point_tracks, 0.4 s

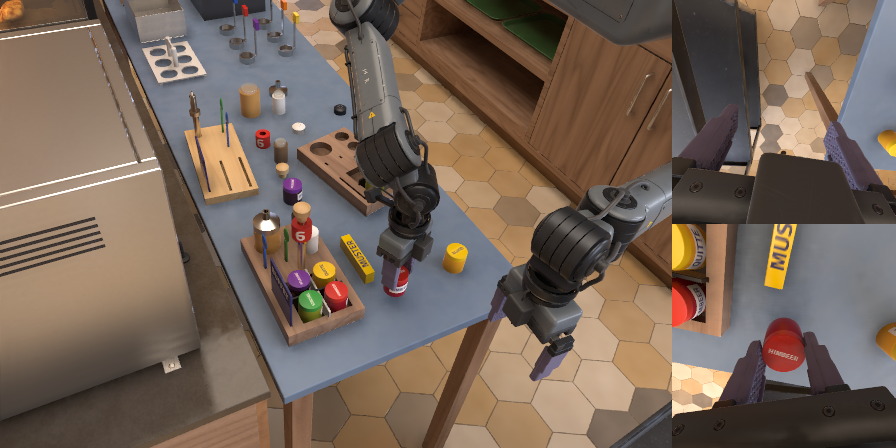R 113 90 1010, -5 70 71, 64 -52 56, 42. L 264 169 797, -5 70 71, -38 -67 64, 94. Base. Camera 851, 5 -70 -71
0: (406.2, 226.5, 0.925)
1: (386.9, 282.1, 0.993)
2: (406.3, 262.9, 1.028)
10: (544.9, 288.8, 0.712)
11: (495.9, 309.6, 0.833)
12: (542.6, 373.4, 0.761)
base: (0.000, 0.000, 0.000)

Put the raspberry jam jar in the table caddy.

0: (407.3, 165.4, 0.964)
1: (398.2, 224.0, 1.031)
2: (398.0, 205.0, 1.068)
10: (544.4, 288.4, 0.712)
11: (495.5, 309.2, 0.834)
12: (542.1, 373.0, 0.762)
